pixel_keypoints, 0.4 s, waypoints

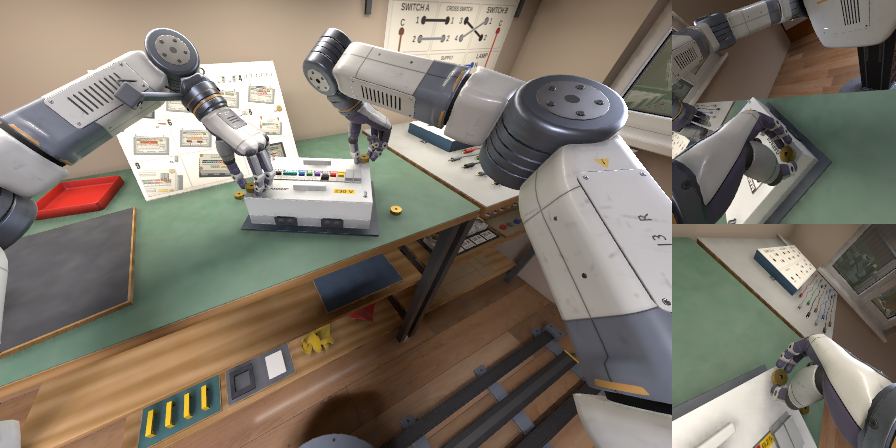R 71 -168 556, 0 75 66, 85 -35 39, 27, tips 15 26 125, 24 68 126, 6 68 125, -10 40 66, -21 39 60. L -171 -79 453, 0 76 65, -93 -24 29, 27, tips 15 -26 125, 24 -68 125, 7 -68 126, -10 -40 66, -22 -39 60. Base. Head -2 41. Camera 337, 0 -75 -66

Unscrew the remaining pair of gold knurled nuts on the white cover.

R532318502521401504533396498t500506500i500494500m500495500r500500500l500500500 L397347501408438497423443505t500493500i500506500m500506500r500500500l500500499
